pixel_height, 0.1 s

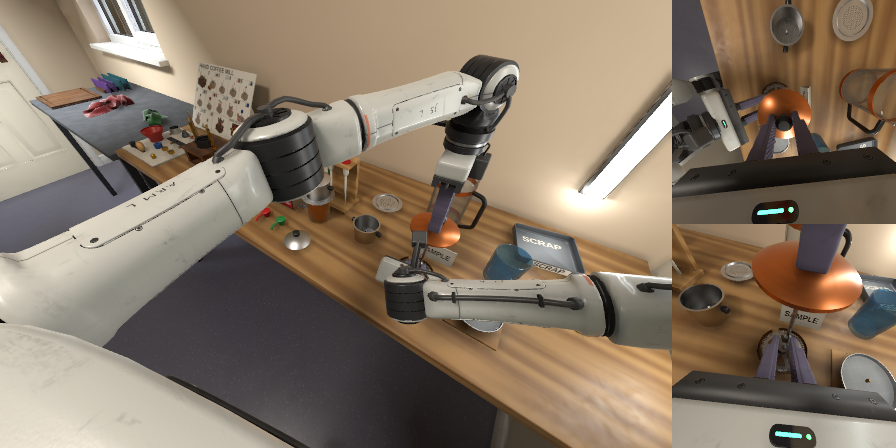R 199 498 359, 36 65 67, 88 0 -47, 19. L 215 355 375, 3 100 -2, 54 0 84, 29. Base. Camera 531, 0 70 72, 100 0 0

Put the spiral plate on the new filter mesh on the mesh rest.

R415265037501500500489 L434228150500500500486
